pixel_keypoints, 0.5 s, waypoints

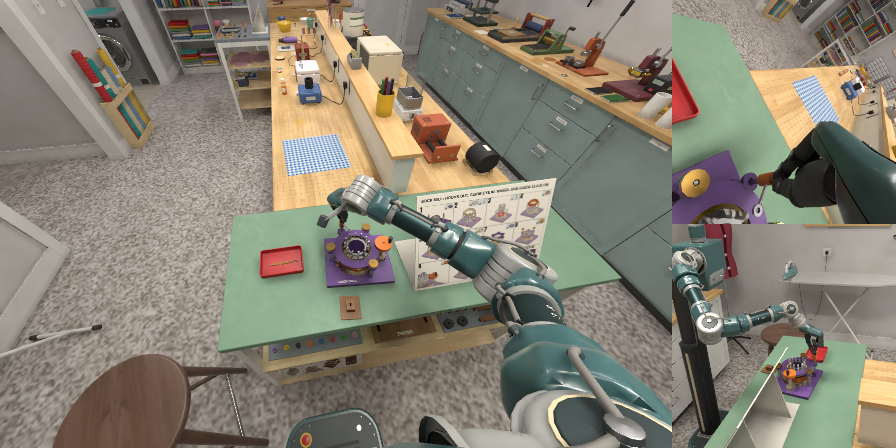R 19 -19 771, 16 53 83, -56 -64 52, 0, tips 13 41 125, 18 49 125, 6 44 72, -10 40 64, -22 40 58. Base. Head -10 50. Camera 729, 0 -64 -77

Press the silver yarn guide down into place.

R503442458514490450503473475t501469499i497537501m500500503r500501501l501499502 B500500500 E500500
